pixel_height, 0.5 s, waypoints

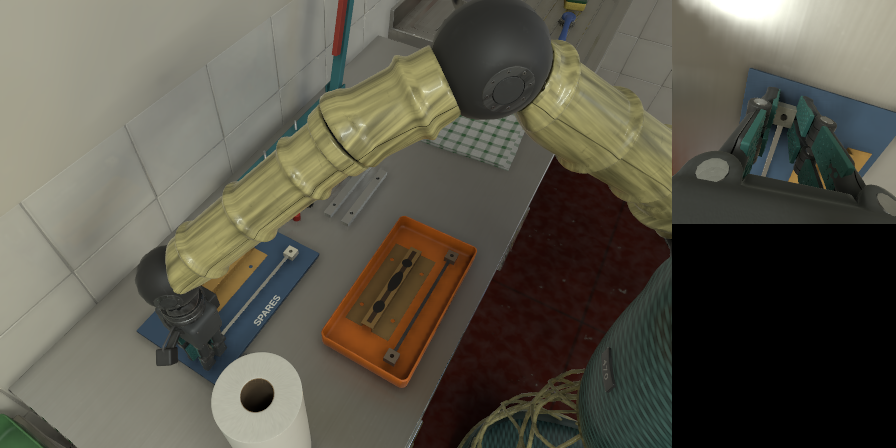R -230 801 362, 0 100 0, -85 0 53, 21. Base. Camera 832, -1 78 62, 100 1 0

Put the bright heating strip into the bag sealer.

R200310111500500500492 B500500500
